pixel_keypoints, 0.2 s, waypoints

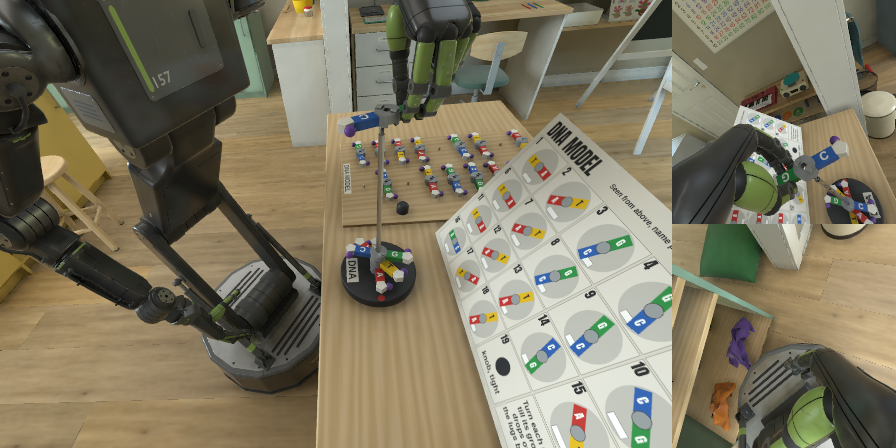R -266 249 856, 58 -19 79, 18 98 10, 96, tips 15 -12 123, 21 106 124, 4 106 125, -13 107 122, -28 104 102. L 85 -140 359, 1 73 68, -34 -64 69, 11, tips 14 -35 124, 24 -61 126, 7 -61 125, -10 -43 56, -22 -42 51. Base. Camera 1307, -8 -70 -71

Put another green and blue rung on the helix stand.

R365661500400601500409660500 L585138533562318514571328536t501481493i498510496m499509496r500501500l500500500 B500500500
